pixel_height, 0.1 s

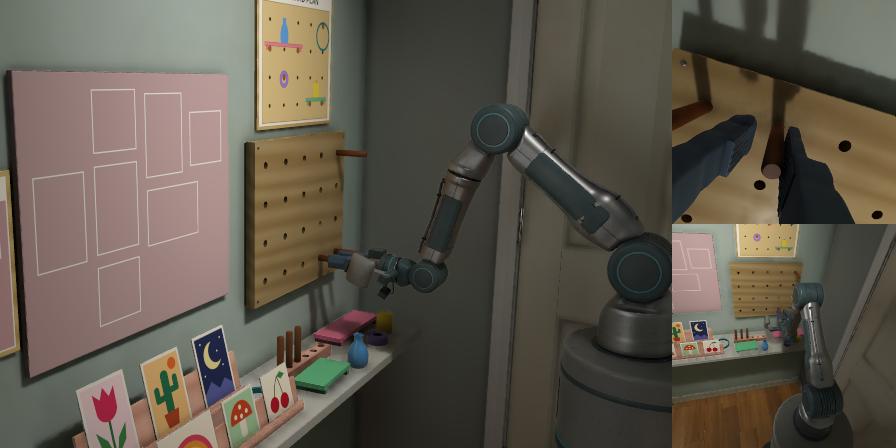R 5 455 1822, -89 0 45, -45 0 -89, 28. Base. Camera 665, 0 19 98, 100 -2 0

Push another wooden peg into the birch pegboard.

R334260212500500500500 B500500500
